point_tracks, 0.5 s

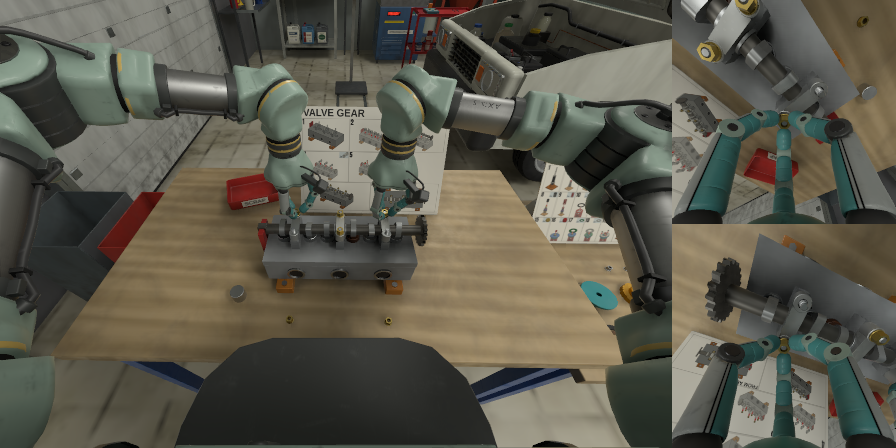R 109 -31 564, 0 66 75, -99 -11 10, 13, tips 0 -14 147, 13 8 147, -13 8 147. L -90 -34 566, 0 66 75, -23 73 -64, 14, tips 0 14 147, 13 -8 147, -13 -8 147. Base. Head 0 48. Camera 1417, 0 -67 -75
0: (393.2, 163.8, 0.474)
1: (391.7, 209.7, 0.562)
2: (376.5, 208.2, 0.566)
3: (0.000, -0.014, 0.147)
4: (0.013, 0.008, 0.147)
5: (-0.013, 0.008, 0.147)
10: (286.9, 162.6, 0.476)
11: (292.1, 212.9, 0.555)
12: (297.1, 202.6, 0.577)
13: (0.000, 0.014, 0.147)
14: (0.013, -0.008, 0.147)
15: (-0.013, -0.008, 0.147)
base: (0.000, 0.000, 0.000)
head: (-0.002, 0.836)

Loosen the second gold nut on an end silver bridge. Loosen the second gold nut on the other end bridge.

0: (393.4, 163.8, 0.474)
1: (387.4, 207.1, 0.568)
2: (380.6, 210.7, 0.560)
3: (0.000, -0.004, 0.144)
4: (0.004, 0.002, 0.143)
5: (-0.005, 0.003, 0.143)
10: (287.3, 162.5, 0.476)
11: (296.6, 210.5, 0.560)
12: (293.0, 205.0, 0.572)
13: (0.000, 0.006, 0.144)
14: (0.003, -0.002, 0.142)
15: (-0.003, -0.001, 0.142)
head: (-0.003, 0.834)
